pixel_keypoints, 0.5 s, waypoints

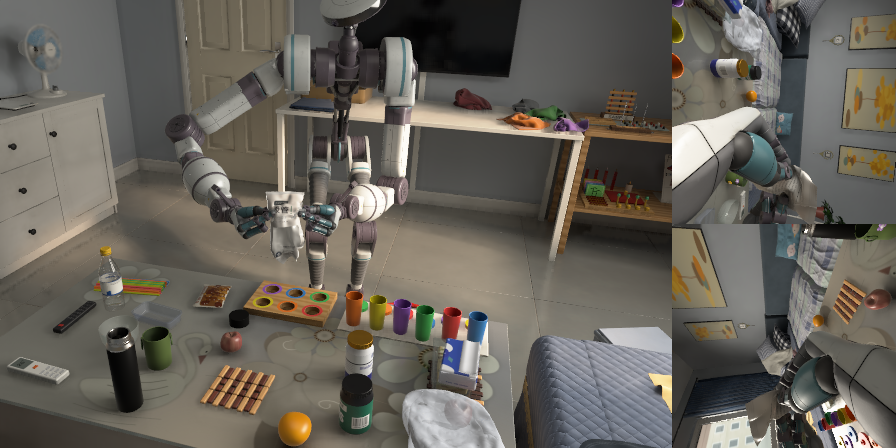R -194 -29 1536, 87 -26 -42, -8 76 -65, 0, tips 17 49 153, 26 63 155, 9 56 79. L -101 -31 1542, -77 -21 -60, -26 -76 59, 0, tips 21 -49 154, 25 -66 155, 9 -56 79. Camera 967, 3 -91 -41

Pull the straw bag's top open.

R405502500437479502435490498t508535484i506465482m500500500 L494498500464479500464487500t504463483i507536482m500500500
